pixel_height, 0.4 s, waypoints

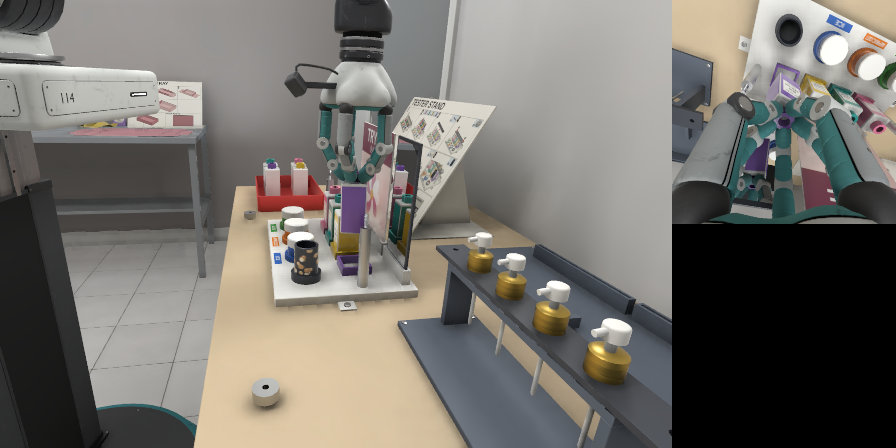R 32 123 590, 0 100 0, 39 0 92, 16, tips 0 -16 145, 15 -5 147, 9 13 145, -10 12 146, -15 -5 146. Base. Camera 299, 1 33 94, 100 -3 0

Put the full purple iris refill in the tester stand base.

R357193139500475499485t500509495i483504491m492491494r509490493l516503491 B500500500
